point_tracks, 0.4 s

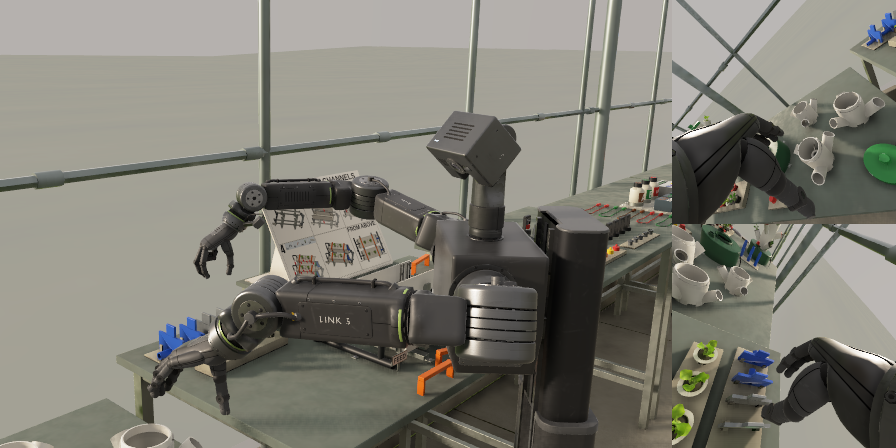R -290 116 1708, -1 97 24, -91 9 -40, 43, tips 13 8 105, 20 62 106, 5 65 106, -8 34 55, -18 33 50. L -202 247 1013, -15 95 29, 92 24 -32, 81, tips 13 10 103, 18 -89 104, 3 -90 105, -11 -90 102, -24 -88 86. Base. Camera 1545, 2 -97 -24
0: (213.3, 222.8, 1.679)
1: (227.4, 269.7, 1.720)
2: (201.9, 272.6, 1.696)
3: (0.013, 0.008, 0.105)
4: (0.020, 0.062, 0.106)
5: (0.005, 0.065, 0.106)
6: (-0.008, 0.034, 0.055)
7: (-0.018, 0.033, 0.050)
10: (201.4, 319.7, 0.978)
11: (224.1, 407.4, 0.996)
12: (164.1, 385.0, 1.029)
13: (0.013, 0.010, 0.103)
14: (0.018, -0.089, 0.104)
15: (0.003, -0.090, 0.105)
16: (-0.011, -0.090, 0.102)
17: (-0.024, -0.088, 0.086)
base: (0.000, 0.000, 0.000)

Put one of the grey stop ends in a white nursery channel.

0: (204.1, 248.3, 1.705)
1: (211.5, 293.7, 1.748)
2: (198.9, 297.3, 1.721)
3: (0.014, 0.023, 0.103)
4: (0.020, 0.052, 0.104)
5: (0.005, 0.052, 0.104)
7: (-0.018, 0.033, 0.049)
10: (201.3, 319.9, 0.978)
11: (224.1, 407.5, 0.996)
12: (164.1, 385.1, 1.029)
